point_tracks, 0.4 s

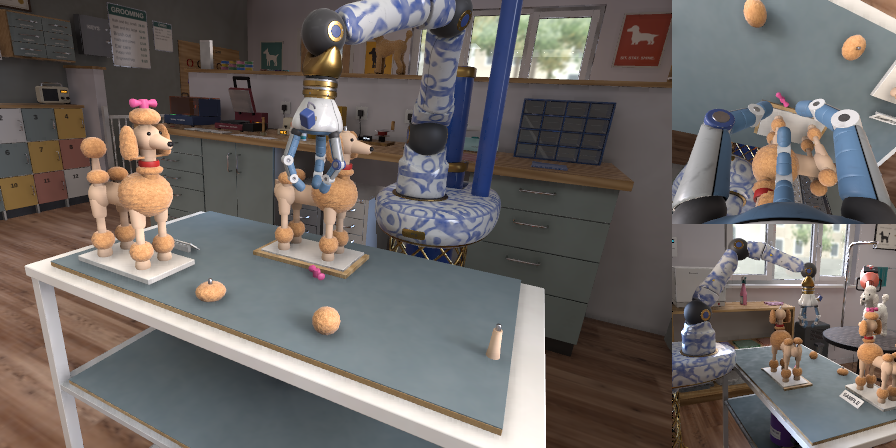R -40 -74 723, -8 96 27, -78 -23 58, 31, tips 0 -23 147, 21 12 147, -20 12 147. Base. Camera 385, 5 -95 -31
0: (317.4, 114.4, 0.691)
1: (323.7, 184.6, 0.709)
2: (302.6, 179.9, 0.738)
3: (0.000, -0.023, 0.147)
4: (0.021, 0.012, 0.147)
5: (-0.020, 0.012, 0.147)
base: (0.000, 0.000, 0.000)

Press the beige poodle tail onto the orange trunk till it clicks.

0: (348.9, 130.0, 0.623)
1: (357.4, 207.1, 0.640)
2: (332.3, 202.0, 0.668)
3: (0.000, -0.023, 0.146)
5: (-0.020, 0.011, 0.147)
